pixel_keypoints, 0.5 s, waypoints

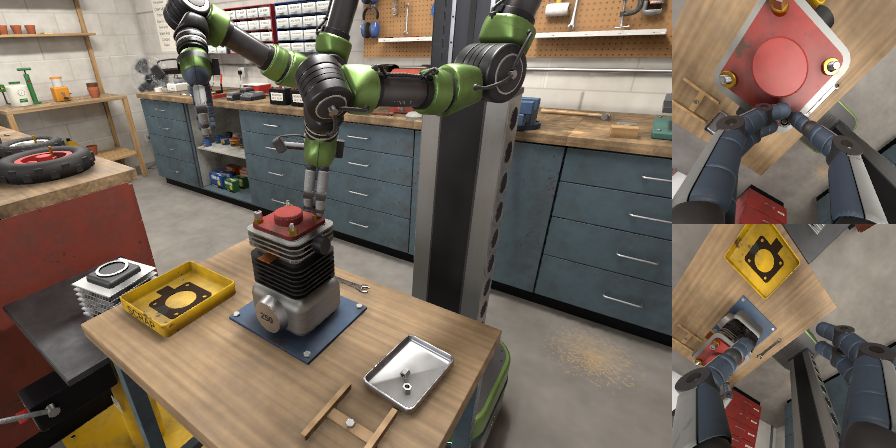R -276 -207 826, 4 90 44, -28 -41 87, 70, tips 0 -45 145, 12 43 147, -12 43 146. L -41 -35 746, -11 89 43, 4 -43 90, 5, tips 0 15 146, 12 -1 143, -12 -14 145. Base. Camera 549, -4 -90 -44

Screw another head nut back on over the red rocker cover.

R360264500370360497371347503t500500500i500500500m500500500 L475378508469469497484474502t500504499i500485503m500496501
